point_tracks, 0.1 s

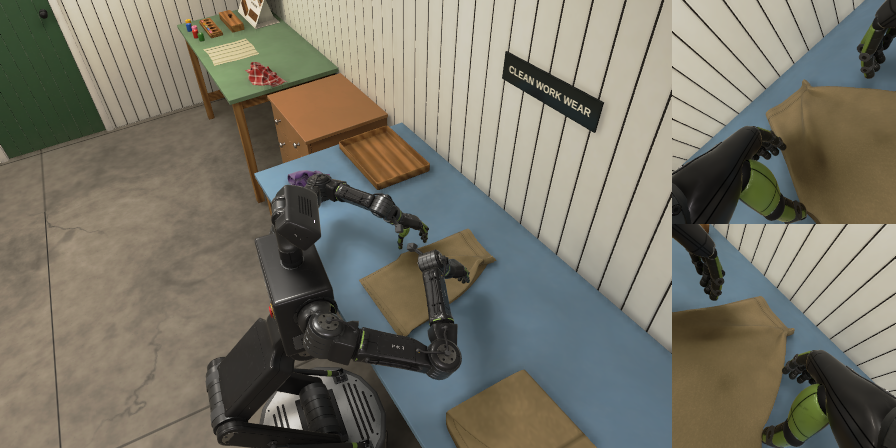R 371 197 1728, 8 72 69, 79 -47 40, 78, tips 15 0 124, 21 93 125, 4 93 125, -13 93 122, -28 95 107. L 277 66 1886, 11 75 65, -94 29 -18, 78, tips 15 0 125, 21 -93 126, 4 -93 125, -13 -93 122, -27 -95 107. Base. Camera 1419, -9 -74 -67
0: (449.3, 258.1, 1.645)
1: (436.2, 290.2, 1.708)
2: (456.9, 274.9, 1.747)
3: (0.015, 0.000, 0.124)
4: (0.021, 0.093, 0.125)
5: (0.004, 0.093, 0.125)
6: (-0.013, 0.093, 0.122)
7: (-0.028, 0.095, 0.107)
10: (411.1, 216.2, 1.808)
11: (399.0, 245.3, 1.877)
12: (423.6, 237.3, 1.895)
13: (0.015, 0.000, 0.125)
14: (0.021, -0.093, 0.126)
15: (0.004, -0.093, 0.125)
16: (-0.013, -0.093, 0.122)
17: (-0.027, -0.095, 0.107)
base: (0.000, 0.000, 0.000)

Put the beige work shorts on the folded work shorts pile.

0: (448.1, 261.6, 1.659)
1: (434.9, 292.7, 1.725)
2: (455.5, 277.3, 1.763)
5: (0.004, 0.094, 0.125)
6: (-0.012, 0.093, 0.122)
10: (411.2, 220.7, 1.818)
11: (399.8, 249.6, 1.888)
12: (424.4, 241.6, 1.903)
17: (-0.027, -0.094, 0.108)
